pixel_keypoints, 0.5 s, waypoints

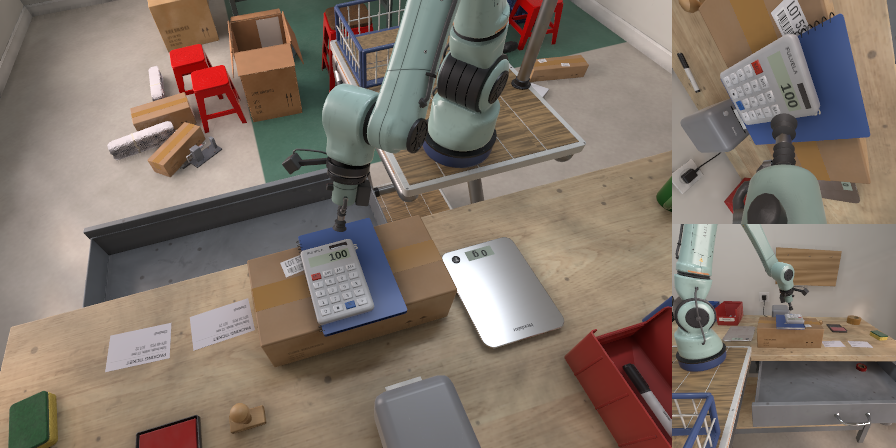R 6 7 691, -11 86 51, -7 -51 85, 40. Camera 926, -7 -59 -81

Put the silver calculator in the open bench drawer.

R488482471493550556492536498
